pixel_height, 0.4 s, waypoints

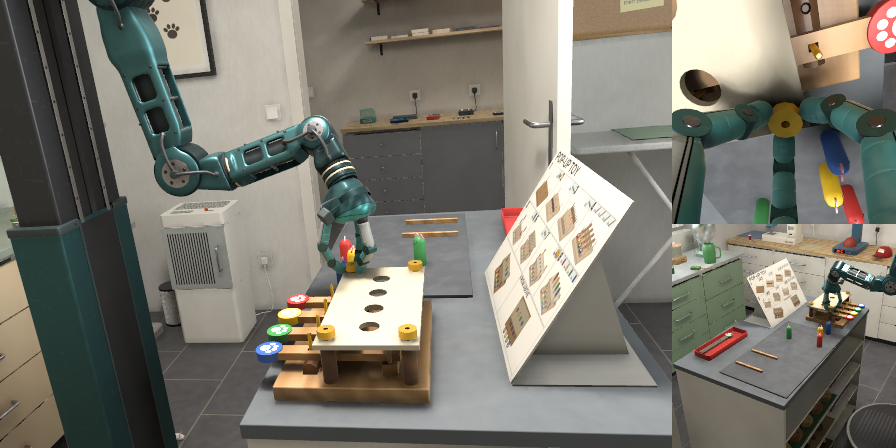R -3 357 956, 1 100 1, -58 -1 81, 23, tips 0 -19 151, 20 12 152, -15 9 153. Base. Camera 466, -3 28 96, 100 10 0

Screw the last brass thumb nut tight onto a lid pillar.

R353264109500604501482t500506497i491495496m511494494 B500500500
